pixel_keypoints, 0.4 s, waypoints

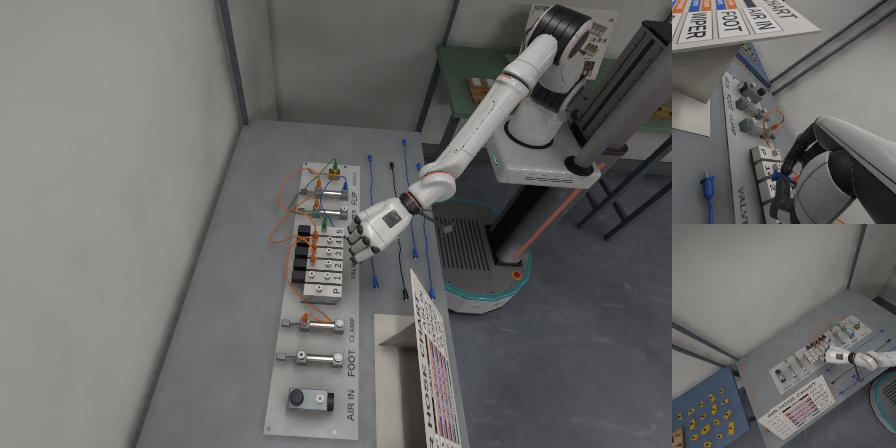R 57 91 940, -51 51 69, -61 36 -71, 0, tips 25 53 154, 27 80 156, 9 64 89, -14 61 79, -31 60 72. Base. Camera 903, 6 -59 -80

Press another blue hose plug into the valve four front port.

R536497529503517511501524510t502514493i502486493m500500500r500500500l501499500
